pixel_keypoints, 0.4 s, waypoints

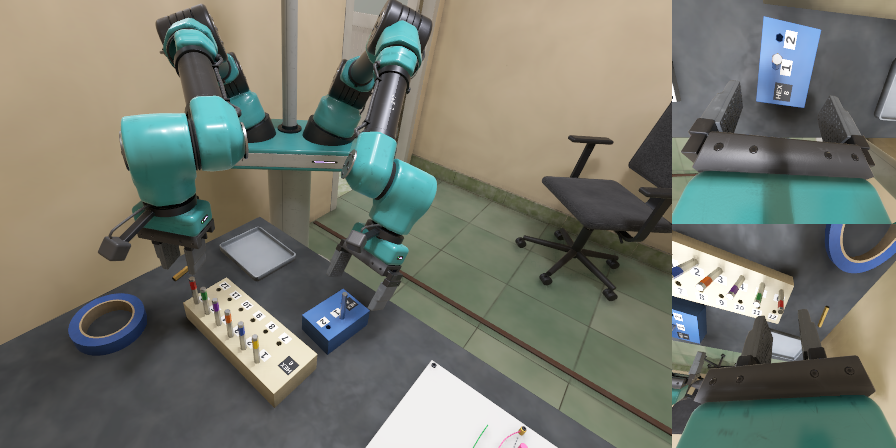R -242 55 575, -7 81 58, -98 -17 11, 34. L 36 110 645, -43 88 21, -68 -47 57, 94. Camera 542, 7 -81 -59

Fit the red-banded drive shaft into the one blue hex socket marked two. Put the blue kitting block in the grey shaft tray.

R335457503360556505339550501 L550504503498567503543620503
